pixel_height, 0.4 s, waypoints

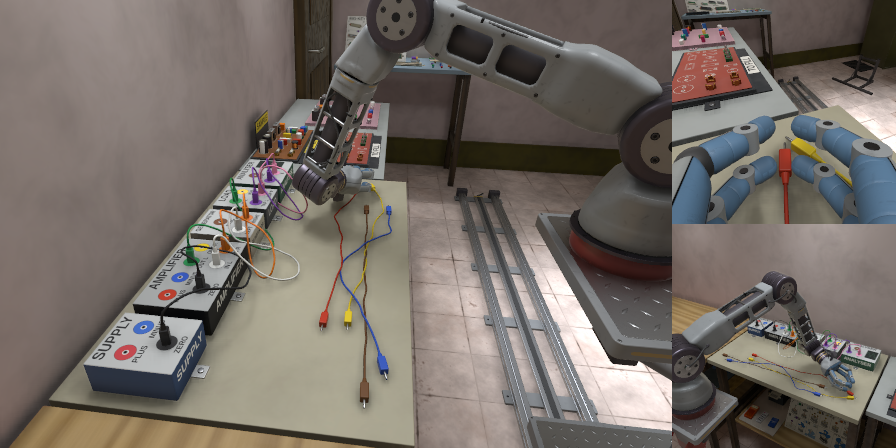R 72 470 1081, 44 31 84, 89 0 -46, 12, tips 18 -14 147, 18 14 146, -18 14 147, -18 -14 147. Base. Camera 514, 1 49 87, 100 -2 0

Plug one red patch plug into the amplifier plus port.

R359183025500499500501t500499500i500500499m500500499r500500500 B500499500
